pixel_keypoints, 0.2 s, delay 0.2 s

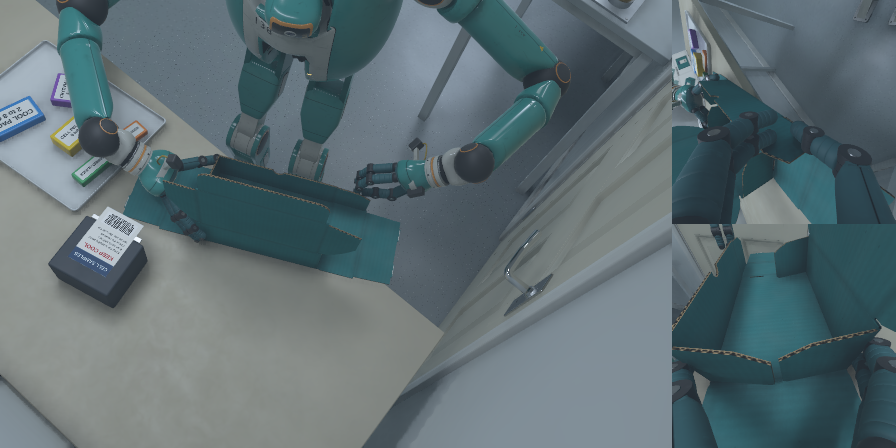R -245 -45 1185, 74 47 48, -25 86 -45, 126, tips 0 -93 134, 12 77 144, -12 77 145. L 58 -73 1233, -84 17 51, 53 41 74, 13, tips 0 15 145, 12 -15 146, -12 -15 146. Base. Camera 1963, 17 -42 -89

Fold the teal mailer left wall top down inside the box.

R323420503387422502363512504t500517509i500483506m500488505 L587440498538463500529450497t500500500i500500500m500500500 B500500500
